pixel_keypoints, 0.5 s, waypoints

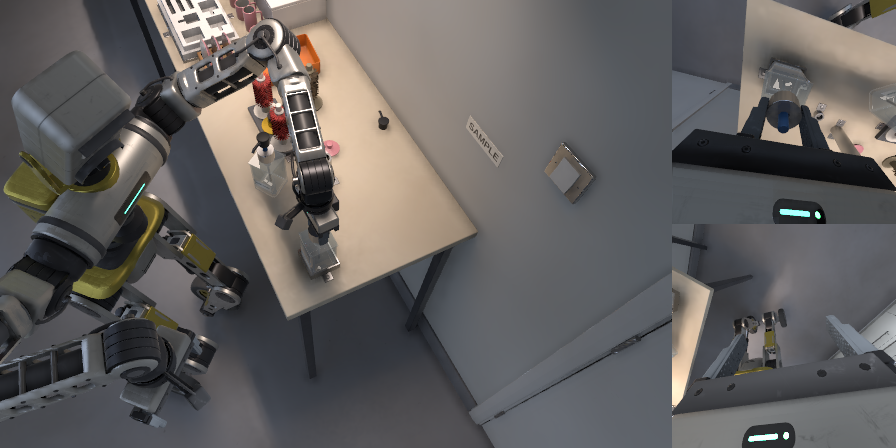R -256 258 798, -1 50 87, -33 82 -47, 110. L -40 16 1107, -1 50 87, -47 -77 44, 42. Base. Camera 1120, 1 -50 -87

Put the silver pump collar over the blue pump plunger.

L480467502478495501484524503 B500500500
